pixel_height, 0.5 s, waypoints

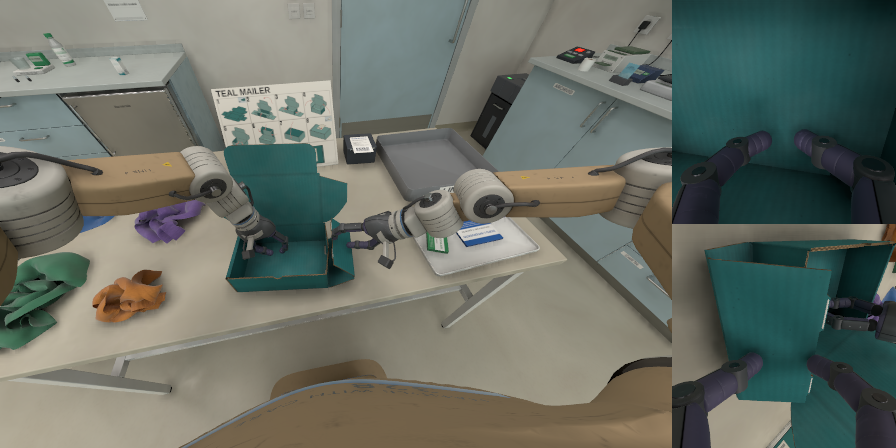R 20 459 328, -70 67 23, -70 -72 -4, 36, tips 0 -26 145, 0 27 147. L -174 540 350, 21 98 8, -97 21 -9, 18, tips 0 17 145, 0 -18 146. Base. Head -10 50. Camera 561, 0 77 64, 100 0 0

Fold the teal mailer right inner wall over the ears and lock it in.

R345247067498500532504t500498501i500501500 L276253008500500499519t500518505i500500500 B500500500
